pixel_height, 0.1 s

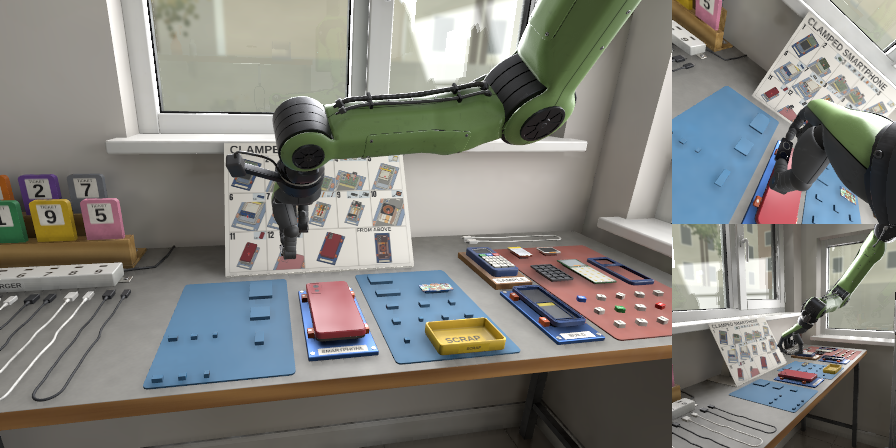R -73 242 572, 0 100 0, -20 0 98, 21, tips 17 22 107, 17 70 108, 6 45 63, -10 42 56. Base. Camera 375, 1 32 95, 100 -2 0

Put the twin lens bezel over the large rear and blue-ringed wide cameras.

R298267093500501500485t500505498i501494498m500500500r500500500 B500500500
